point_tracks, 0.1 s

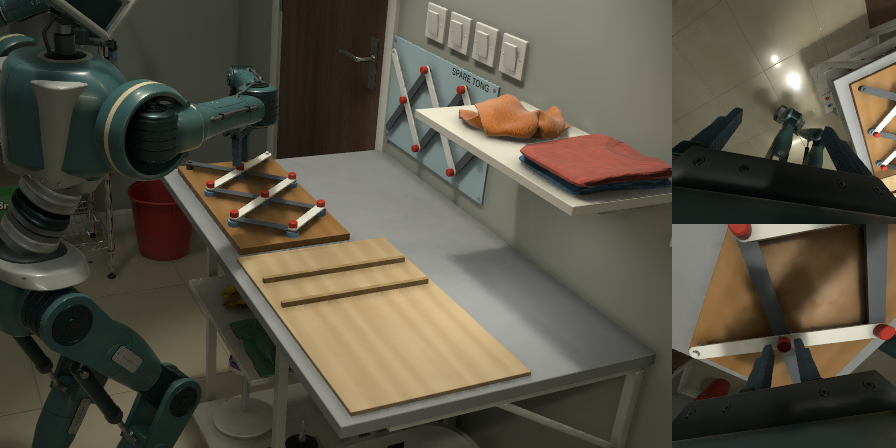R -239 -162 2213, -7 90 42, -35 37 -86, 29. L -602 -372 2161, -7 90 42, 96 17 -21, 110. Base. Camera 862, 7 -91 -42
0: (240.5, 112.4, 2.162)
1: (243.7, 155.3, 2.234)
2: (235.0, 161.4, 2.192)
10: (86.6, 21.9, 2.111)
11: (113.2, 74.6, 2.148)
12: (65.2, 67.5, 2.175)
base: (0.000, 0.000, 0.000)

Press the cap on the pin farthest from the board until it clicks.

0: (240.6, 111.3, 2.161)
1: (243.7, 154.2, 2.233)
2: (235.1, 160.3, 2.190)
10: (86.6, 22.1, 2.111)
11: (113.2, 74.7, 2.148)
12: (65.2, 67.6, 2.176)
